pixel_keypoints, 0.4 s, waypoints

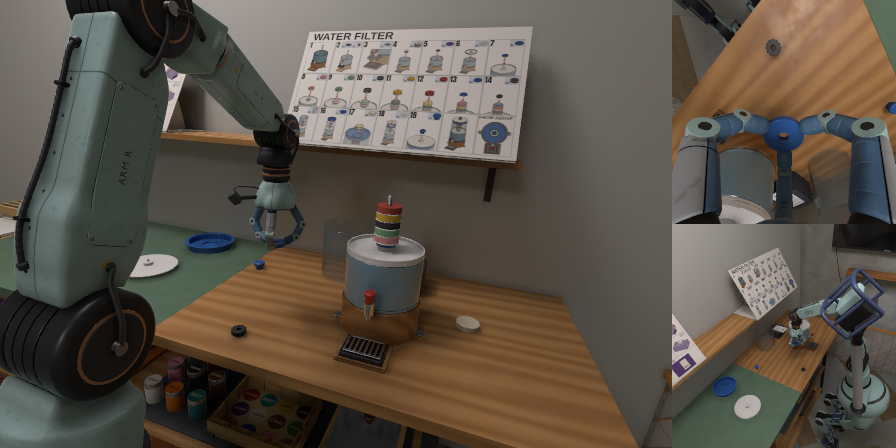R -138 48 812, -6 96 29, 4 -29 96, 37, tips 0 -26 133, 23 14 132, -23 14 132. Base. Camera 484, 5 -96 -29

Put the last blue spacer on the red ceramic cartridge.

R493392472489477481490470465t500507497i492494496m508494496 B500500500
